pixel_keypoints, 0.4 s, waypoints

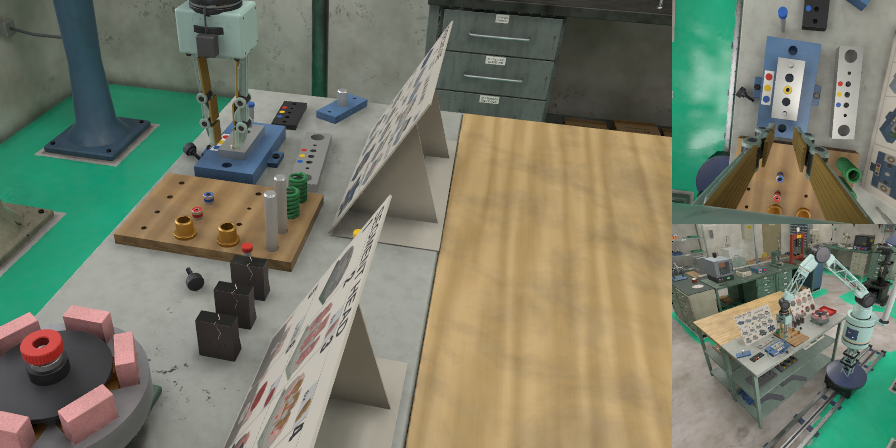R -207 -173 1264, -2 82 57, 97 14 -18, 36. Base. Camera 1515, 2 -83 -56

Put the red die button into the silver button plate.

R356337394347430399378436399 B500500500
